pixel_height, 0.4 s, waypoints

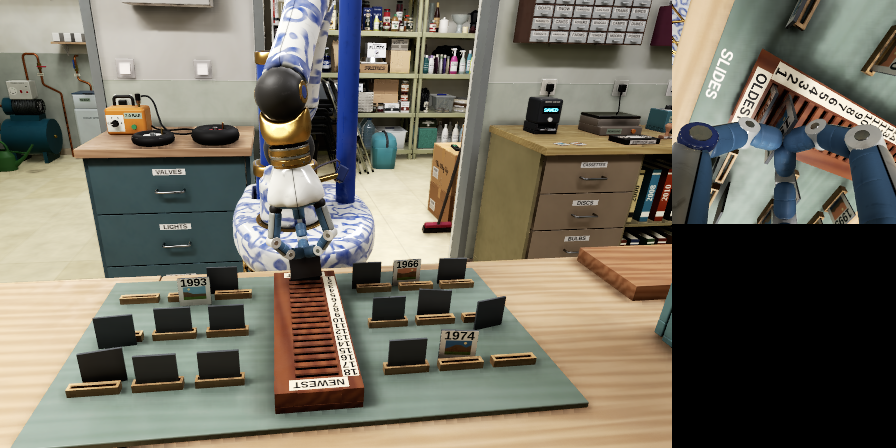R -44 322 663, 13 99 -5, 11 -7 -99, 2, tips 0 -10 132, 6 5 132, -7 5 132. Base. Camera 414, 1 37 93, 100 -2 0

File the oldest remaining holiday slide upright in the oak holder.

R302265074500500501498t500507496i492494493m507495494 B500500500
